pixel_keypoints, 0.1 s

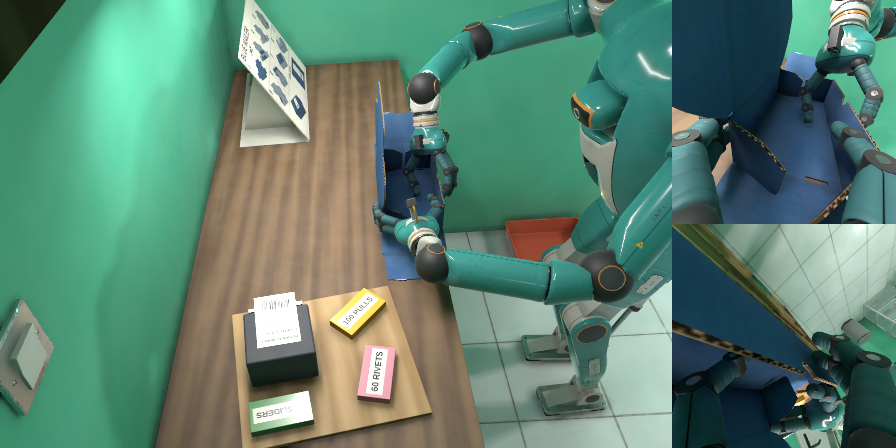R 223 -79 1354, 10 98 18, 76 4 -65, 61, tips 0 -39 145, 12 39 147, -12 38 146. L 152 -41 1280, -14 -50 86, 97 -24 2, 105, tips 0 61 145, 12 -60 147, -12 -60 146. Base. Camera 907, -6 -73 -68

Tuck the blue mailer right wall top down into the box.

R591367497579444500612442494t500487502i500501500m500499500 L582516505591467505544483504t500500500i500500500m500510501 B500500500
